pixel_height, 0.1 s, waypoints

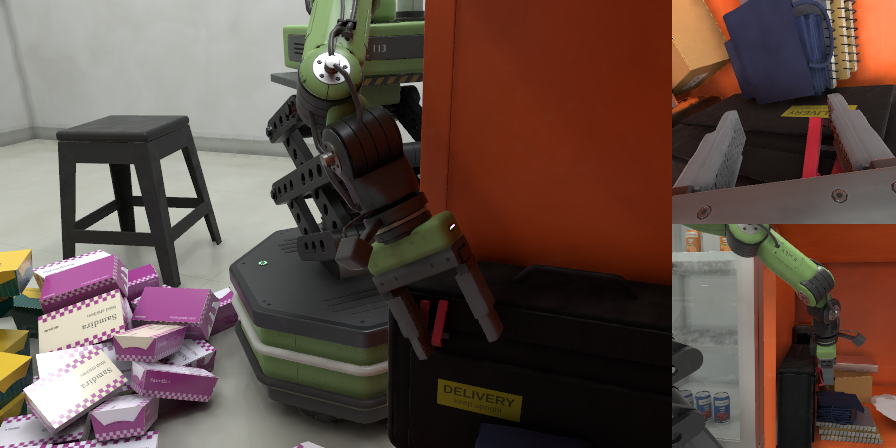R 117 314 486, 42 86 -29, -78 51 37, 70. Camera 538, -1 36 93, 100 3 0

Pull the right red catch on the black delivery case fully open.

R455329237500500500500
